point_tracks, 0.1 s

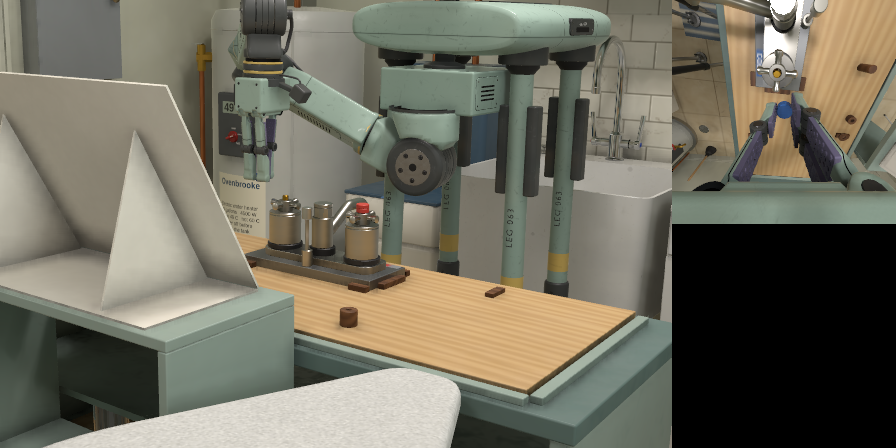R -120 -90 1516, -3 98 22, -50 18 -85, 18. Camera 412, 2 -98 -22
0: (261.8, 93.3, 1.490)
1: (267.7, 166.1, 1.532)
2: (254.5, 169.1, 1.500)

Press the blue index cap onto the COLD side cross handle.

0: (281.0, 98.2, 1.481)
1: (285.7, 171.6, 1.520)
2: (275.5, 174.1, 1.495)
